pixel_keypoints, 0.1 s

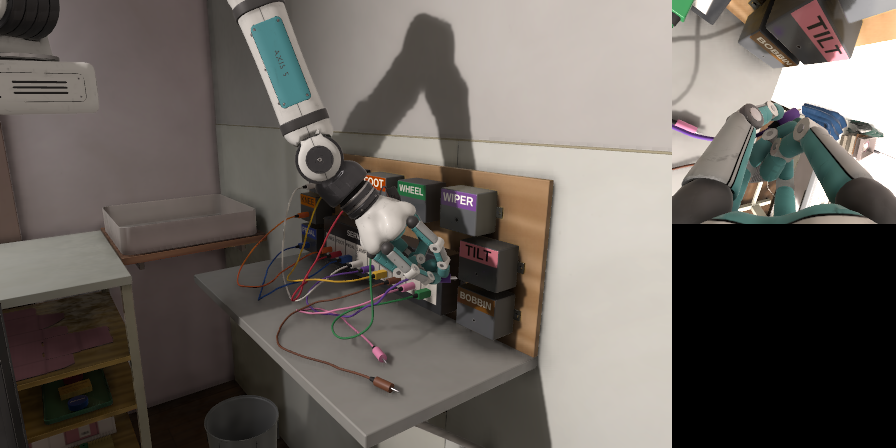R 153 77 753, 71 69 13, 13 5 -99, 12, tips 0 -14 149, -20 6 98, 10 13 147, -5 11 145, 9 3 130. Base. Camera 415, -2 -97 -24

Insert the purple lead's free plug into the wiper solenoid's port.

R541475488589550496595552514t500507496i500500500m500500500r502493496l500500500 B500500500
